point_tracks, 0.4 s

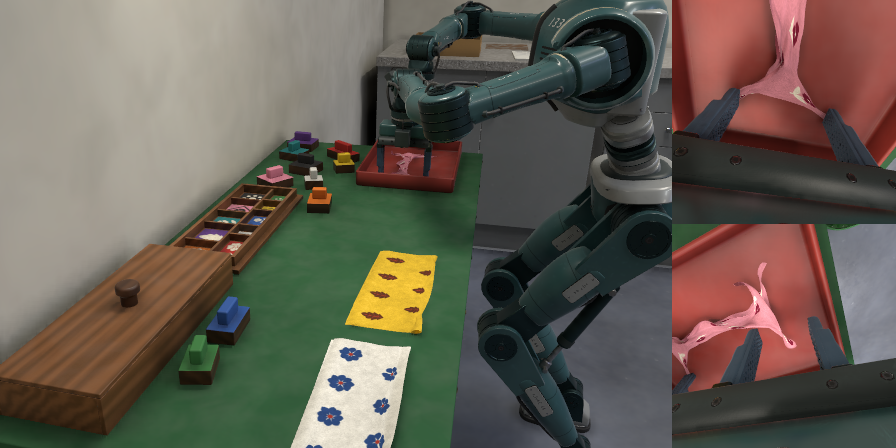R 207 -234 1611, 0 92 39, 39 -36 85, 52. L 155 -114 1453, 0 91 41, 96 11 -24, 92. Base. Camera 490, 0 -92 -40
0: (418.8, 84.1, 1.565)
1: (412.1, 134.7, 1.581)
2: (420.0, 128.2, 1.642)
10: (404.6, 122.3, 1.405)
11: (426.6, 175.5, 1.440)
12: (378.2, 171.1, 1.467)
base: (0.000, 0.000, 0.000)

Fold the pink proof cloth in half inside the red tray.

0: (417.2, 85.3, 1.560)
1: (407.6, 135.3, 1.583)
2: (421.7, 130.4, 1.629)
10: (404.4, 132.2, 1.411)
11: (427.2, 184.9, 1.445)
12: (378.3, 180.9, 1.472)
